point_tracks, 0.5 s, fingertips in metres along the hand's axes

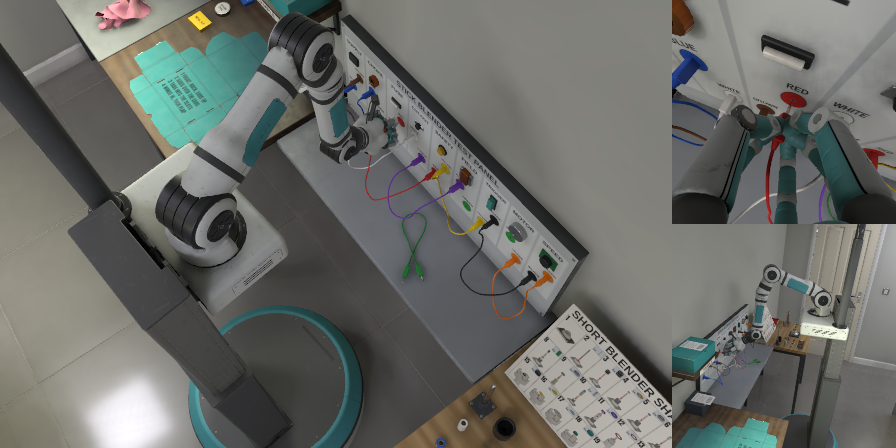R 142 -257 1786, 55 -27 79, 30 95 12, 5, tips 0 -9 142, 7 -2 140, 5 7 141, -4 13 143, -11 -9 144. Base. Camera 1692, -7 -45 -89
0: (364.8, 135.2, 1.691)
1: (386.3, 123.4, 1.785)
2: (389.0, 132.3, 1.788)
3 thumb: (0.000, -0.009, 0.142)
4 index: (0.007, -0.002, 0.140)
5 middle: (0.005, 0.007, 0.141)
6 ring: (-0.004, 0.013, 0.143)
7 little: (-0.011, -0.009, 0.144)
base: (0.000, 0.000, 0.000)

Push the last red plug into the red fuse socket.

0: (367.3, 133.9, 1.693)
1: (388.4, 121.5, 1.786)
2: (391.5, 131.7, 1.790)
3 thumb: (0.000, 0.007, 0.130)
4 index: (-0.014, 0.004, 0.123)
5 middle: (-0.009, -0.012, 0.122)
6 ring: (0.009, -0.012, 0.122)
7 little: (0.015, 0.006, 0.122)
